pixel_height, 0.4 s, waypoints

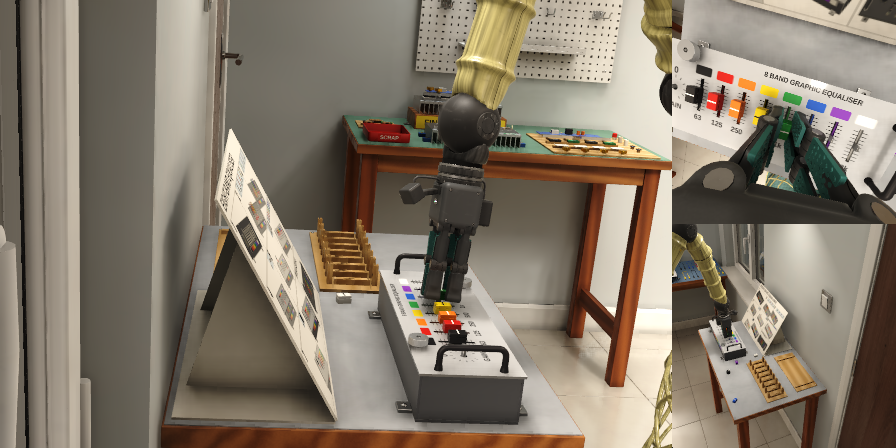R 181 431 1225, -8 98 -17, -8 16 98, 13. Camera 517, 2 28 96, 100 -7 0

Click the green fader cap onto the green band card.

R439287084502500499487
